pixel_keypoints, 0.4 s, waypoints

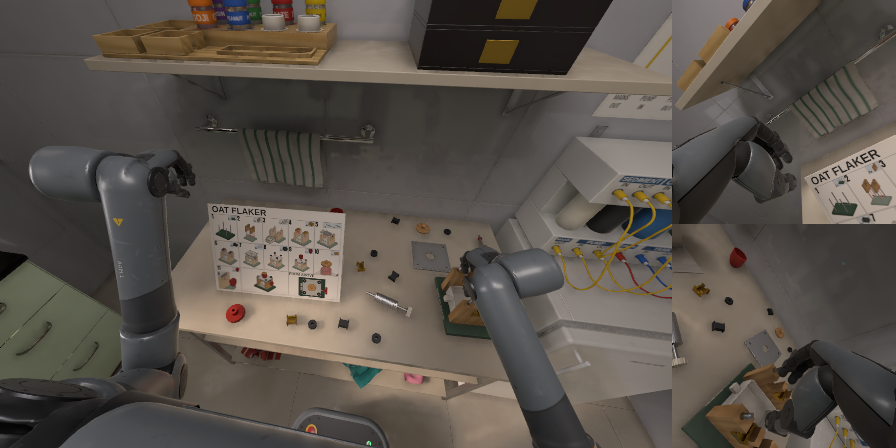R 359 144 601, 28 68 68, -2 -70 71, 51, tips 17 13 124, 27 81 125, 6 81 125, -13 40 67. L -345 -86 536, -5 40 92, 9 91 -39, 14, tips 16 -31 123, 25 -62 124, 6 -62 124, -13 -40 66. Base. Camera 738, 0 -68 -73

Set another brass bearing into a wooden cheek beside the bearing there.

R579526656584579642575546638t500500500i500500500m500500500r500500500 L315390500349455497351432502t500501500i500500500m500500500r500500500 B500500500
